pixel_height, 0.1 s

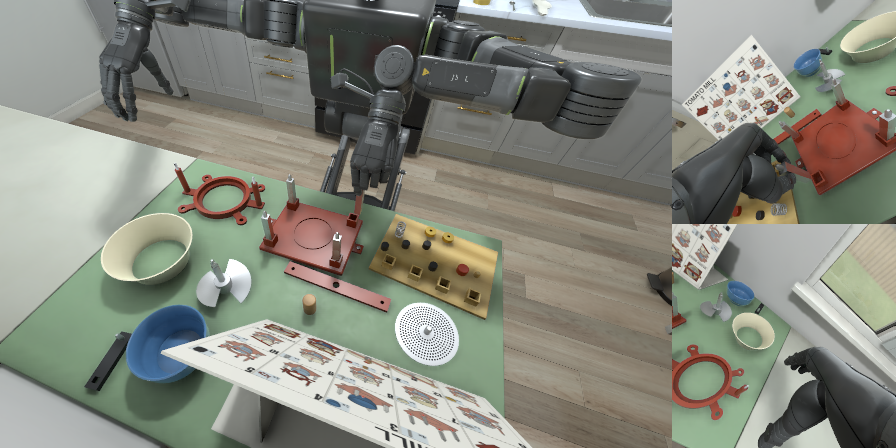R -388 331 612, 0 100 0, -33 0 -94, 96, tips 15 -12 123, 21 106 124, 4 106 125, -13 107 122, -28 104 102. L 65 425 460, 0 100 -1, 34 1 94, 3, tips 15 -32 124, 16 -56 125, 6 -45 62, -10 -42 56, -22 -42 51. Base. Camera 562, 2 76 65, 100 -3 0

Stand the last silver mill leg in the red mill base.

R149101231t500500500r500500500 L355187127500500500497t501486495i502514495m500501500r500500501l500500500 B500500500
